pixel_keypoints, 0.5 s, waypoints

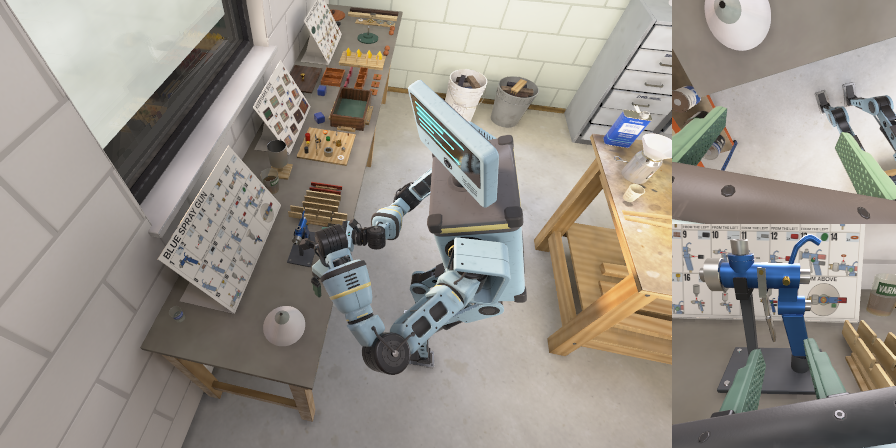R -46 44 1446, -96 -4 28, 15 -91 40, 40. L -13 169 1108, 0 61 79, 67 -59 45, 110. Base. Camera 2079, 1 -61 -79

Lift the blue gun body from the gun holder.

R513515506483522513487502512 L495550500 B500500500
